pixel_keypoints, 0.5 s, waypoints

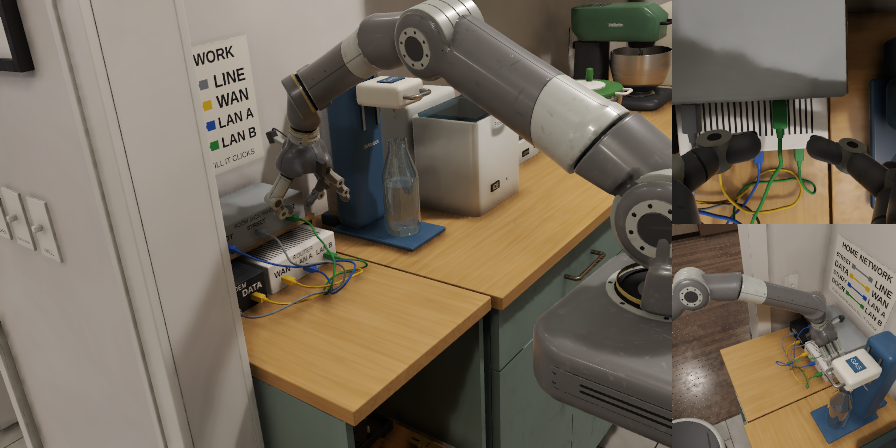R -80 -34 1461, -9 78 62, 72 -38 58, 39, tips 0 -32 158, 30 109 169, 0 30 160, -30 110 168. Base. Camera 662, -10 -92 -38

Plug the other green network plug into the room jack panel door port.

R498379429476460432500443439t500495501i500515488m500506501r500514489 B500500500
